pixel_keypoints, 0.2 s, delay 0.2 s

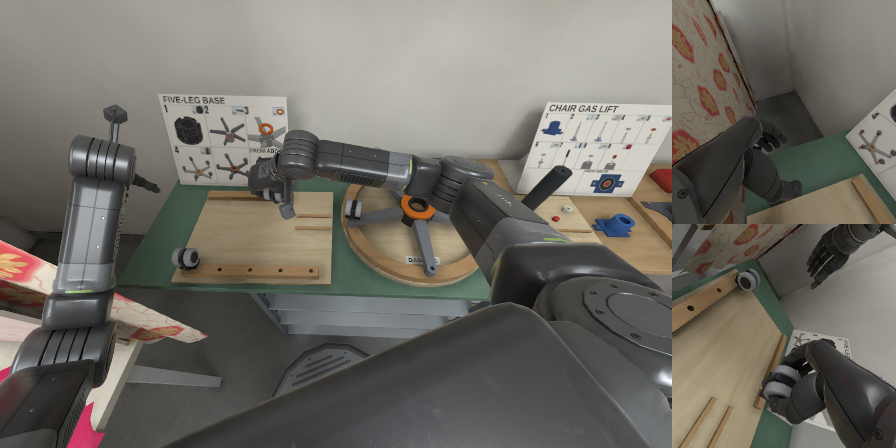R -165 -83 631, 3 18 98, -100 -8 4, 39, tips 16 20 124, 22 74 125, 4 74 125, -12 74 121, -27 70 109. L -479 -83 574, -2 15 99, 100 -2 2, 60, tips 15 -9 124, 21 -85 126, 4 -84 125, -12 -85 122, -28 -87 109. Base. Head -20 54. Camera 649, 0 -58 -81

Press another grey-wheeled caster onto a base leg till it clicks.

R460399586476429570462427571t502544482i499474493m500486496r499493498l500500500 L253420500322447500285448500t500500500i500499500m500500500r500500500 B500500500
